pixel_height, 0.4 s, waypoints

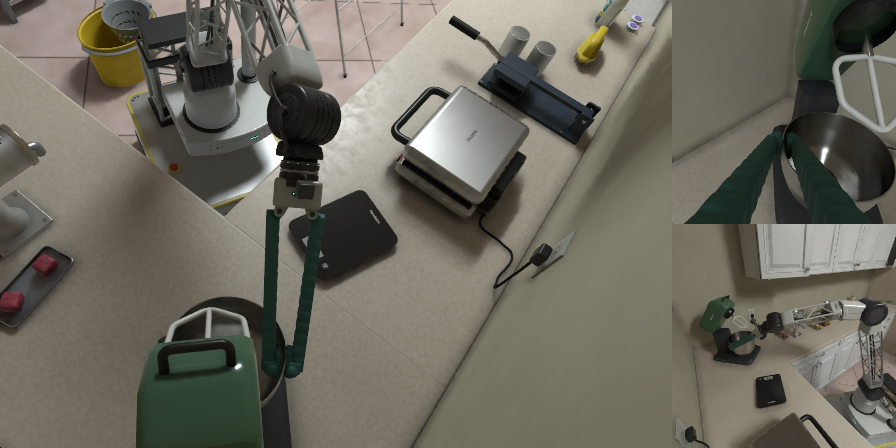R 37 832 182, -1 58 -82, -100 2 2, 2. Camera 1010, 13 87 47, 99 -15 0

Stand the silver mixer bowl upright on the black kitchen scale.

R281345202500500503498
